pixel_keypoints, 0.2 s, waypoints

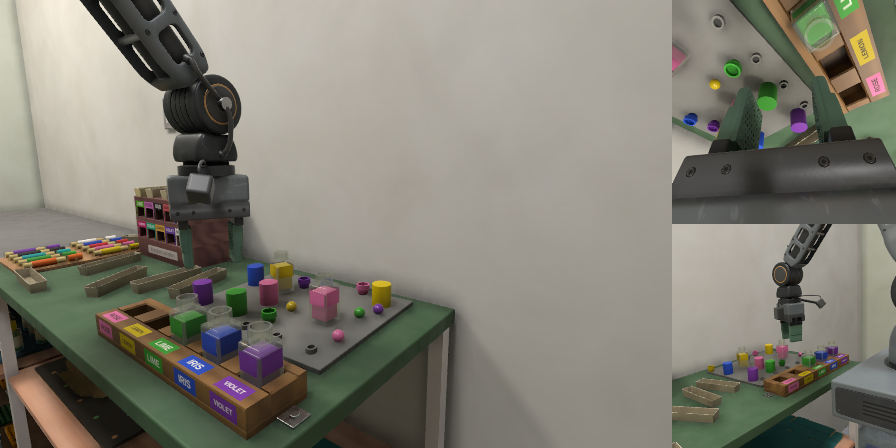R -164 40 507, 1 99 17, -91 8 -41, 49. Base. Camera 250, -1 -98 -18

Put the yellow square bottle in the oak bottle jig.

R396402596424526567377526619 B500500500
